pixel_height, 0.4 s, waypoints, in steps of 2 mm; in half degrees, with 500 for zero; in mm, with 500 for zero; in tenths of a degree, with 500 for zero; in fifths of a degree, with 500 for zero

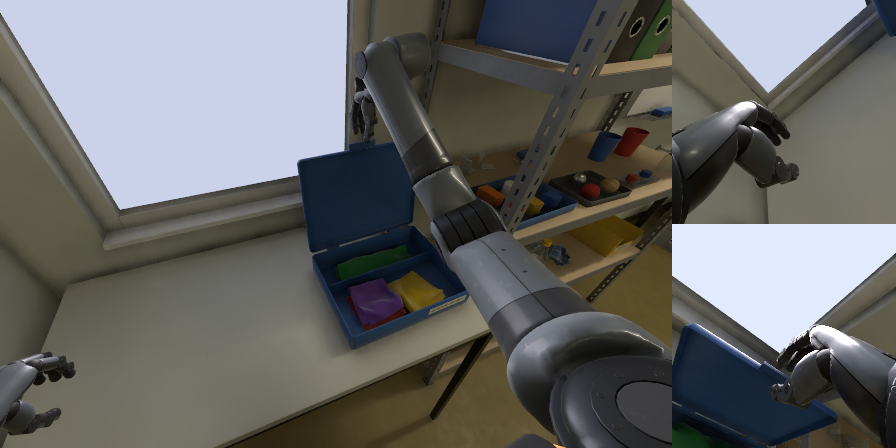R 69 289 706, -3 100 6, -36 -7 93, 32, tips 17 23 124, 26 71 125, 6 71 124, -15 71 121. L -450 505 177, -8 95 29, 26 30 -92, 40, tips 16 -19 123, 26 -75 125, 6 -75 125, -15 -75 121. Base. Head -22 40. Camera 1500, 0 64 77, 100 0 0

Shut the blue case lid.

R360129605501500500499t500500500i500500500r500500500 L055393498500500500501t500500500i500500500m500500500r500500500
